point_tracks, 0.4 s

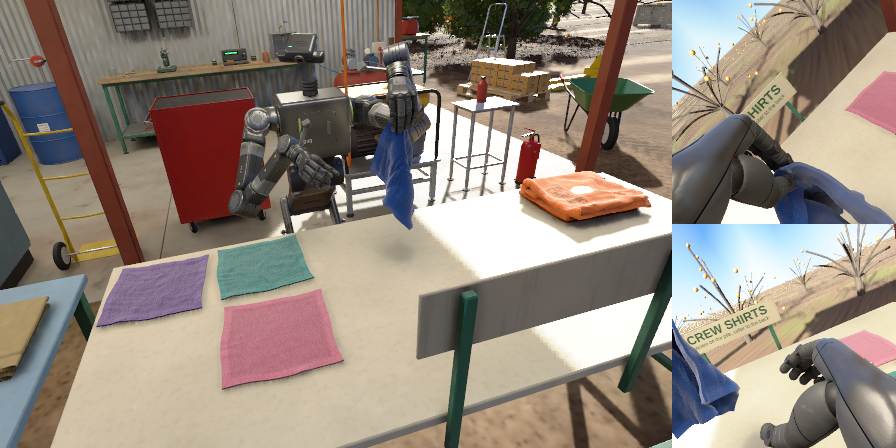R -13 -155 1270, 86 49 -13, -29 26 -92, 62, tips 15 8 124, 21 86 125, 4 85 125, -13 86 122, -28 88 109. L 164 -266 1114, 5 97 25, 4 -26 97, 0, tips 12 -35 124, 21 -50 125, 4 -52 126, -13 -47 122, -28 -49 109. Base. Camera 1516, -6 -87 -48
0: (298.4, 155.5, 1.285)
1: (334.7, 171.7, 1.308)
2: (326.9, 175.6, 1.232)
3: (0.015, 0.008, 0.124)
4: (0.021, 0.086, 0.125)
5: (0.004, 0.085, 0.125)
6: (-0.013, 0.086, 0.122)
7: (-0.028, 0.088, 0.109)
10: (394.0, 80.2, 1.084)
11: (394.3, 126.1, 1.124)
12: (395.0, 126.3, 1.104)
13: (0.012, -0.035, 0.124)
14: (0.021, -0.050, 0.125)
15: (0.004, -0.052, 0.126)
16: (-0.013, -0.047, 0.122)
17: (-0.028, -0.049, 0.109)
base: (0.000, 0.000, 0.000)

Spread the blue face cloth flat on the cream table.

0: (298.5, 155.5, 1.285)
1: (334.7, 171.7, 1.308)
2: (326.9, 175.6, 1.232)
4: (0.021, 0.085, 0.125)
10: (394.0, 80.1, 1.083)
11: (394.3, 126.1, 1.124)
12: (395.1, 126.2, 1.104)
13: (0.021, -0.081, 0.098)
14: (0.018, -0.024, 0.112)
15: (0.005, -0.037, 0.118)
16: (-0.013, -0.048, 0.122)
17: (-0.028, -0.048, 0.109)
